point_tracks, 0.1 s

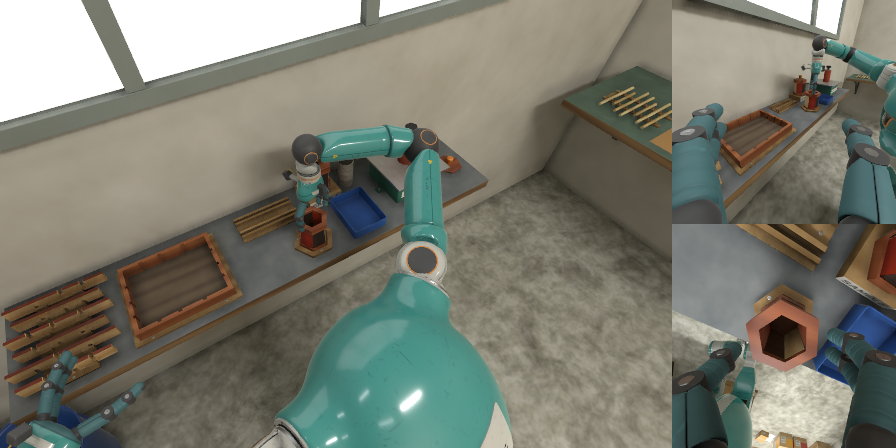R -68 -29 1052, 0 62 78, 49 -68 54, 94, tips 0 -56 145, 12 55 147, -12 55 147. L -420 271 661, 32 -70 64, 94 28 -17, 126, tips 0 75 145, 12 -74 147, -12 -74 147. Base. Camera 937, 0 -62 -78
0: (308.7, 182.9, 0.958)
1: (300.2, 226.7, 1.021)
2: (321.2, 199.7, 1.083)
3: (0.000, -0.056, 0.145)
4: (0.012, 0.055, 0.147)
5: (-0.012, 0.055, 0.147)
10: (44.0, 447.8, 0.584)
11: (134.5, 389.5, 0.649)
12: (66.0, 360.7, 0.674)
13: (0.000, 0.075, 0.145)
14: (0.012, -0.074, 0.147)
15: (-0.012, -0.074, 0.147)
base: (0.000, 0.000, 0.000)

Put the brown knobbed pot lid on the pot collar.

0: (310.1, 181.0, 0.955)
1: (304.0, 221.8, 1.025)
2: (320.3, 200.9, 1.073)
3: (0.000, -0.041, 0.145)
4: (0.012, 0.044, 0.147)
5: (-0.012, 0.043, 0.147)
